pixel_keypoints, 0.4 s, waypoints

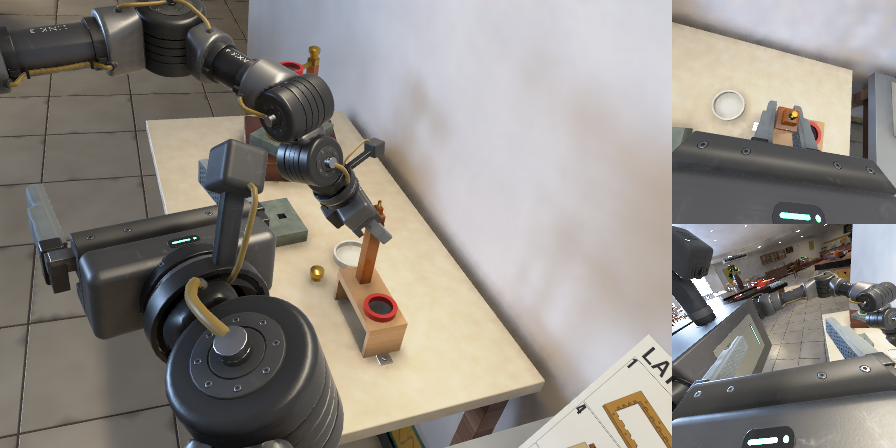R -149 -25 417, -54 -52 67, 83 -20 52, 110. L 74 10 966, 54 49 68, 35 61 -71, 22. Base. Camera 1567, 13 -78 -61

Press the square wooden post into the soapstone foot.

R358594499 L507427480550495485542479477 B500500500
